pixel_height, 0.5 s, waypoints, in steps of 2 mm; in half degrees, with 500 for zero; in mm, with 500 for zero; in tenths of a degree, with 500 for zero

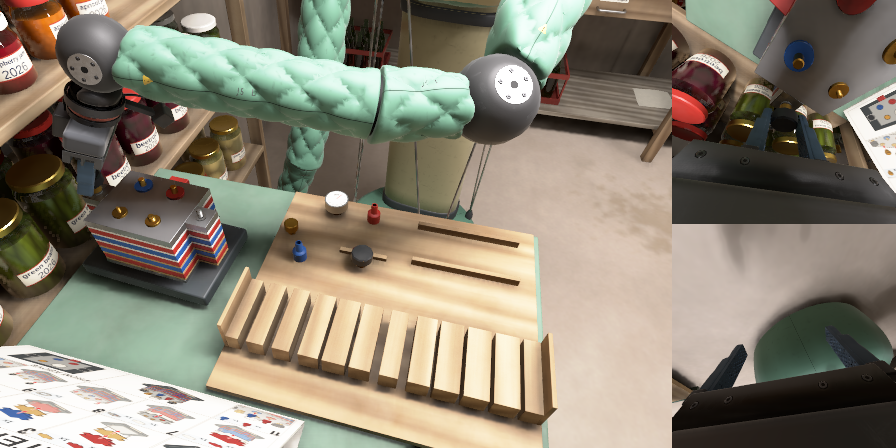R -107 1242 956, 45 87 20, -10 -18 98, 110. L -372 446 499, -42 91 -4, 12 1 -99, 34. Base. Camera 1441, 0 74 67, 100 1 0

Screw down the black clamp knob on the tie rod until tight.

R307259099 L088177497500607501496
